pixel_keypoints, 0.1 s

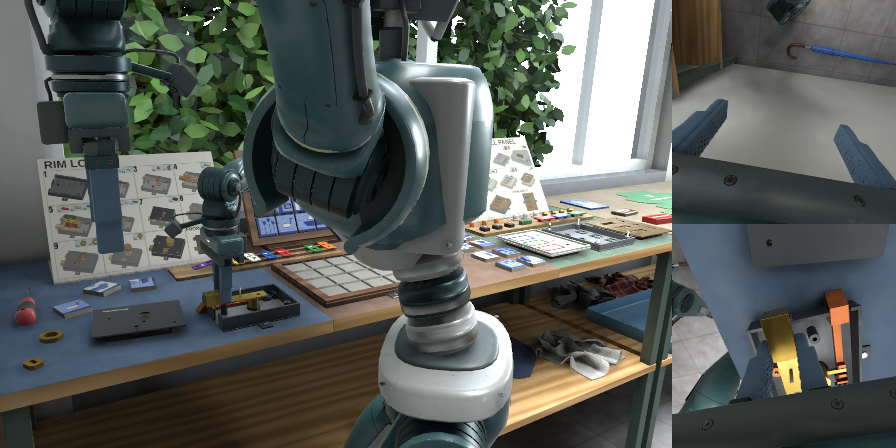R -215 132 1045, -2 97 25, -51 -23 83, 23. L -219 -1 523, -1 97 25, 43 23 -87, 110. Base. Camera 452, 2 -97 -25

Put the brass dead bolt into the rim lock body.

R386512501389605510386600492 L257304500 B500500500
